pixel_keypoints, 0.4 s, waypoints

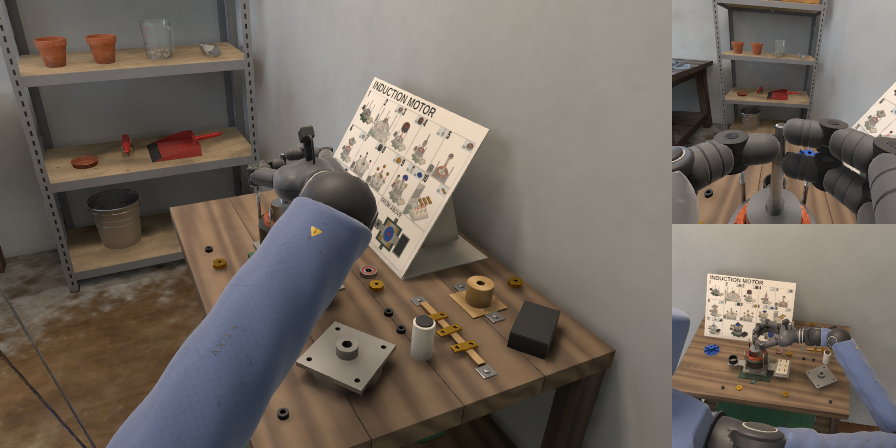R -87 -105 910, -38 -31 87, 92 -18 33, 1, tips 0 -15 158, 15 9 159, -15 9 160. Base. Camera 542, 0 -88 -47

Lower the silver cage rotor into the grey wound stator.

R473432500446409501454407499t500516489i500487492m500486491 B500500500
